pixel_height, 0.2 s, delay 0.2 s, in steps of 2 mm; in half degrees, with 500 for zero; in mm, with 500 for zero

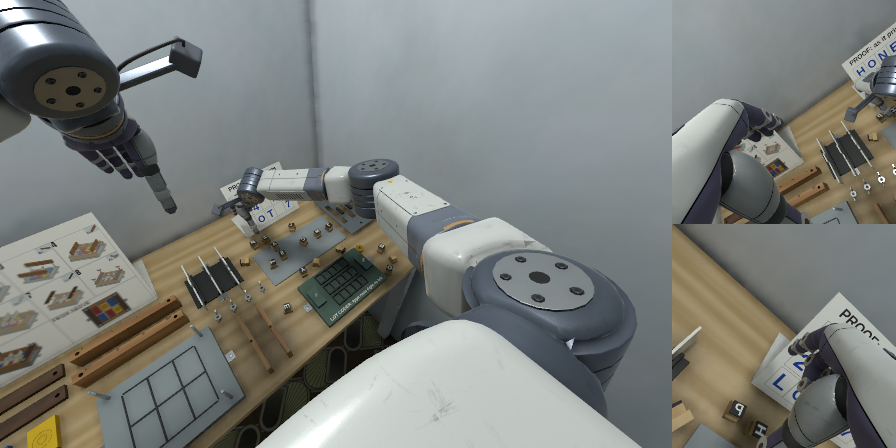R -294 610 574, 0 100 0, -73 0 68, 72, tips 15 -12 123, 15 105 124, 6 44 74, -10 40 66, -21 39 60. L -270 246 307, 0 100 0, 65 0 -76, 96, tips 15 12 123, 21 -106 124, 4 -106 125, -13 -107 122, -28 -104 102. Camera 1595, 0 74 68, 100 0 0

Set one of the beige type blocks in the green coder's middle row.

R245222489500500500480t500512502i500482501m500500500r500500500l500500500 L155184675
